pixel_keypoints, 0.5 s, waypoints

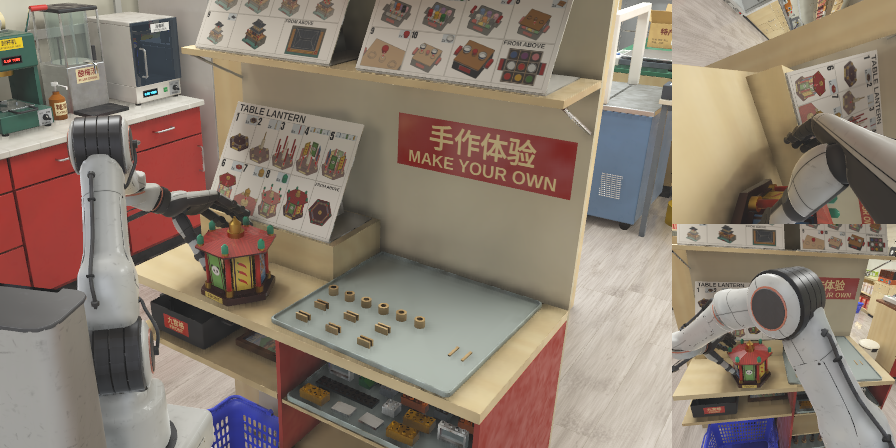R -285 56 1797, 61 77 20, 37 -50 78, 136, tips 21 -16 175, 30 147 178, 5 150 178, -17 150 173, -40 147 146. Base. Camera 831, 0 -92 -39

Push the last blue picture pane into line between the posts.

R358477499374556501402509498t500500500i500502500m500500500r500500500l500499501 B500500500
